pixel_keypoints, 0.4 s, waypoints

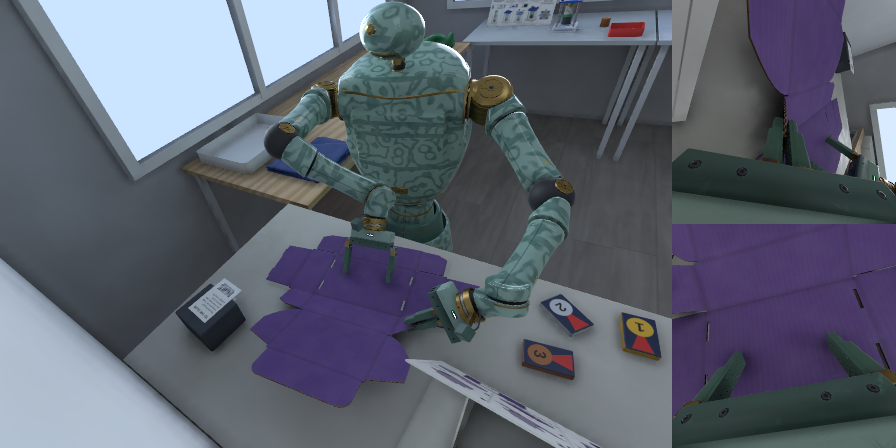R 84 134 918, -13 99 7, -91 -15 39, 110. L 169 221 753, -74 41 53, -43 -90 9, 6. Base. Camera 1508, -15 -74 -65

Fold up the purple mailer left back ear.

R536510504555583506507568507 L629624498574627507578649499 B500500499
